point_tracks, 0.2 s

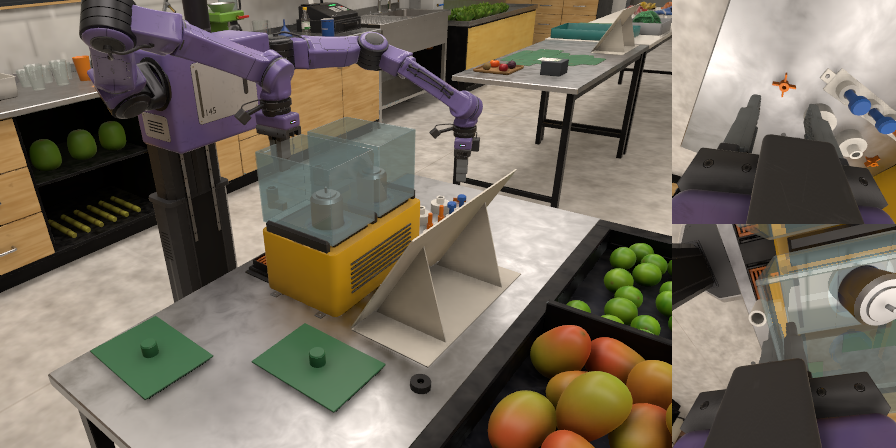R -125 -137 1254, 5 89 44, 77 25 -58, 7. L 387 -155 1669, 5 89 46, -28 45 -85, 54. Base. Camera 718, -4 -89 -45
0: (275.9, 112.4, 1.201)
1: (276.7, 162.4, 1.262)
2: (285.1, 164.6, 1.246)
10: (463.2, 135.1, 1.614)
11: (459.9, 177.2, 1.638)
12: (461.9, 168.1, 1.701)
base: (0.000, 0.000, 0.000)

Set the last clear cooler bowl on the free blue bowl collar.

0: (275.7, 111.9, 1.201)
1: (277.8, 162.4, 1.260)
2: (284.0, 163.9, 1.248)
10: (463.0, 134.8, 1.614)
11: (459.8, 176.9, 1.638)
12: (461.8, 167.9, 1.701)
